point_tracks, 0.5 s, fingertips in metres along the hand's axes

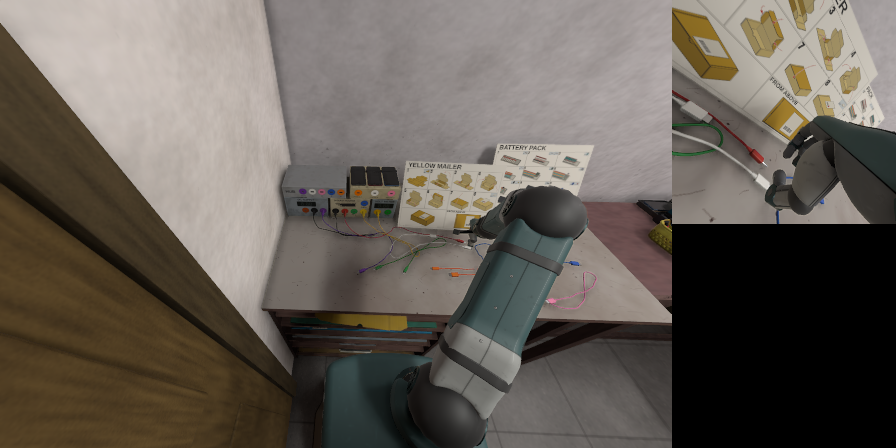R 543 62 907, 17 67 73, 42 -72 56, 11, tips 17 28 106, 18 64 107, 6 43 74. Base. Camera 757, 0 -68 -74
0: (477.9, 218.2, 0.820)
1: (468.8, 241.3, 0.899)
2: (469.4, 235.5, 0.916)
3 thumb: (0.017, 0.028, 0.106)
4 index: (0.018, 0.064, 0.107)
5 middle: (0.006, 0.043, 0.074)
base: (0.000, 0.000, 0.000)

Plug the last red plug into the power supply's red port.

0: (464.3, 215.9, 0.851)
1: (463.9, 238.3, 0.922)
2: (462.2, 232.6, 0.942)
3 thumb: (0.017, 0.028, 0.107)
4 index: (0.018, 0.065, 0.108)
5 middle: (0.006, 0.043, 0.075)
